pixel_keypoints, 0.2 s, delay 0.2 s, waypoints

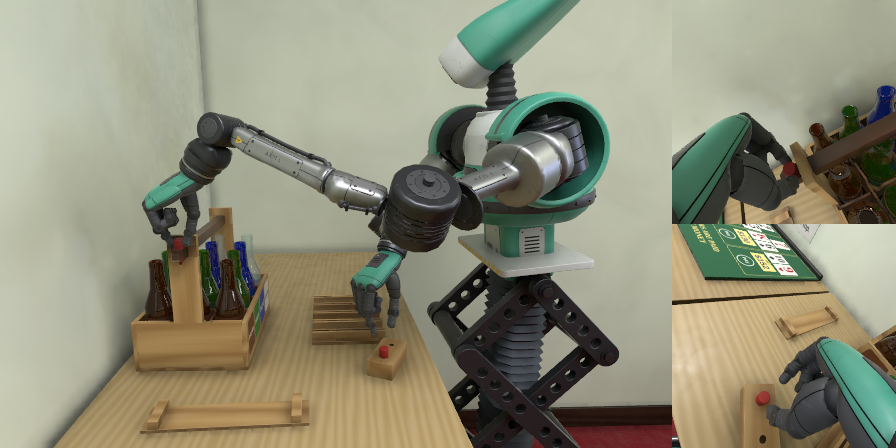R 87 190 833, 10 99 8, -79 13 -60, 17, tips 15 24 124, 15 68 125, 6 44 74, -10 40 66, -22 39 60. L -282 28 781, 0 92 39, 100 -1 1, 5, tips 15 -31 124, 16 -58 125, 6 -45 63, -10 -42 56, -22 -42 51. Base. Camera 1238, -1 -98 -21

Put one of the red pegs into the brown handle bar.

R541558495554647495540655495t500500500i500500500m501500500r500500498l500500500 L330426498346522500335522500t501488497i502513496m500500500r500500500l501501501 B500500500
